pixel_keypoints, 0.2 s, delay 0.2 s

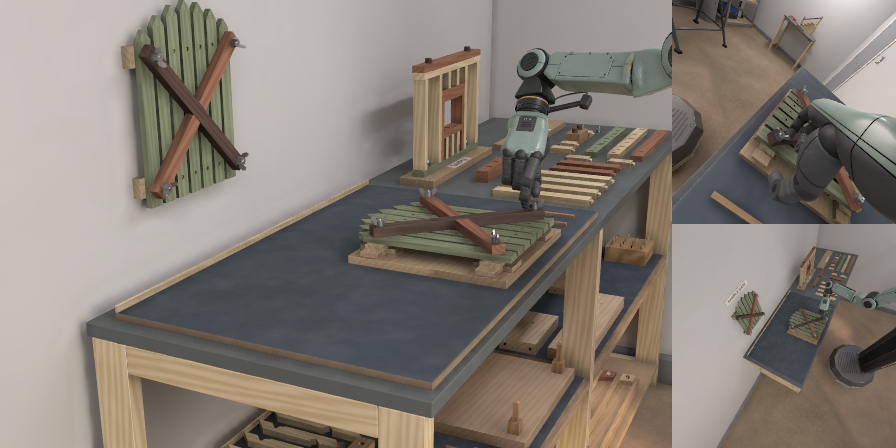R 379 -52 1814, 2 96 29, -41 27 -87, 41, tips 19 16 140, 20 100 142, 8 53 89, -13 48 79. Base. Camera 580, -2 -96 -29

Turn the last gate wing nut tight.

R703365511701448510699460512t500500500i499497500m500500500r500500500 B500500500
